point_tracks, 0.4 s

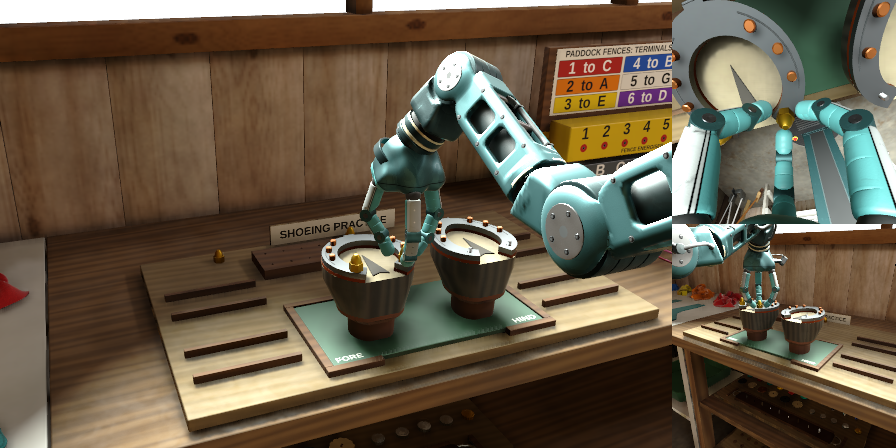R 94 35 932, 0 93 37, 91 16 -39, 28, tips 0 -22 152, 19 11 152, -19 11 152. Base. Camera 1417, 0 -92 -38
0: (407.2, 164.3, 0.888)
1: (387.1, 245.2, 0.942)
2: (419.9, 251.3, 0.923)
3: (0.000, -0.022, 0.152)
4: (0.019, 0.011, 0.152)
5: (-0.019, 0.011, 0.152)
base: (0.000, 0.000, 0.000)

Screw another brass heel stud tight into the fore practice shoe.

0: (407.2, 164.6, 0.887)
1: (385.8, 248.1, 0.933)
2: (421.0, 248.7, 0.932)
3: (0.000, -0.023, 0.152)
4: (0.020, 0.011, 0.152)
